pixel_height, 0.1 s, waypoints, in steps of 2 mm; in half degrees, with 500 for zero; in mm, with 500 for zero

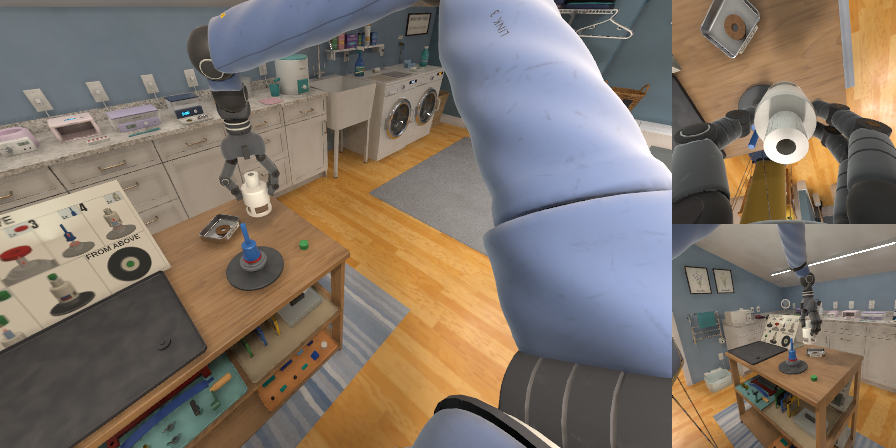R -243 415 646, 0 100 1, 91 -1 41, 65, tips 0 -44 176, 15 44 178, -15 44 178. Camera 1429, 0 65 76, 100 0 0

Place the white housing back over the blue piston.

R250187515500480500486t500532491i500474495m500474495
